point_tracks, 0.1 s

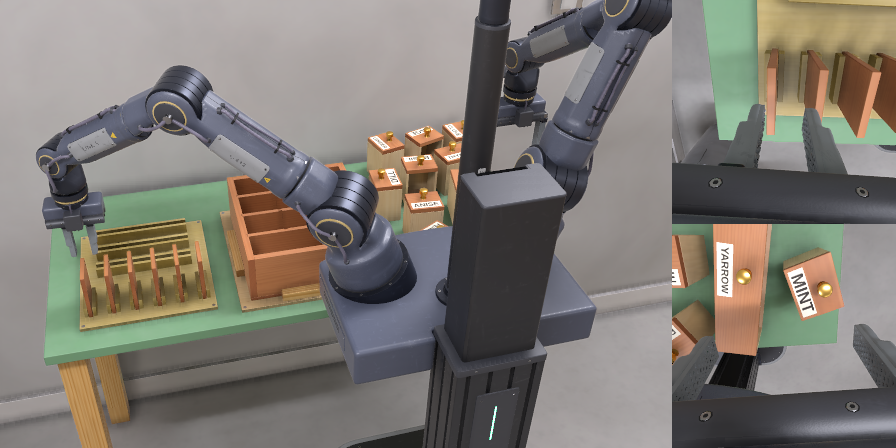R 389 -168 1751, 0 81 59, 96 -16 21, 110. L -515 50 1611, 0 80 60, 98 -12 16, 30. Base. Camera 1147, 0 -81 -59
0: (517.3, 98.5, 1.680)
1: (483.0, 151.2, 1.737)
2: (536.6, 143.1, 1.765)
10: (70.9, 199.2, 1.539)
11: (95.5, 245.9, 1.615)
12: (70.2, 249.0, 1.607)
base: (0.000, 0.000, 0.000)

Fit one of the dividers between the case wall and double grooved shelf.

0: (517.3, 98.5, 1.680)
1: (482.9, 151.2, 1.737)
2: (536.6, 143.1, 1.765)
10: (65.5, 205.6, 1.539)
11: (89.8, 251.7, 1.615)
12: (64.4, 255.3, 1.606)
